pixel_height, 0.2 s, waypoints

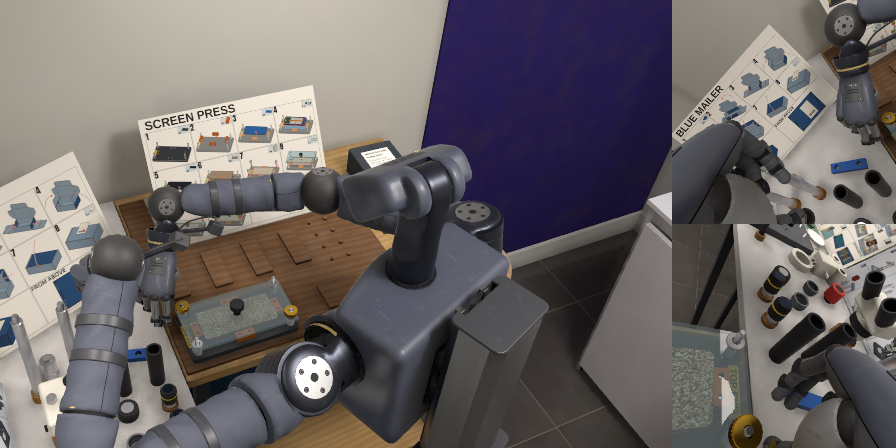R -250 1240 1036, 1 100 0, -12 1 -99, 31, tips 12 25 124, 24 70 126, 7 70 125, -10 41 66, -21 39 60. L -287 990 845, 0 100 0, 54 0 -84, 14, tips 15 -27 124, 15 -67 125, 6 -43 74, -10 -40 66, -21 -39 60. Base. Camera 1311, 5 68 73, 100 -7 0

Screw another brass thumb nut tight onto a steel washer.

R176305070500500500502t503499500m500500500r500500500l500500499 L115299321t500500500i500500500m500500500l501500500 B500500500
